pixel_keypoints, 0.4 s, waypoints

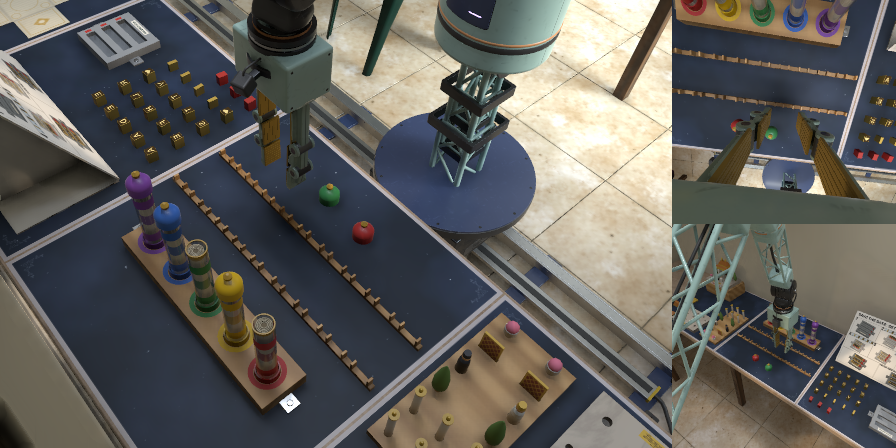R -84 -100 1035, -6 61 79, -66 -62 43, 52. Base. Camera 896, 5 -61 -79

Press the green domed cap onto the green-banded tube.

R496346572509442566479403567 B500500500
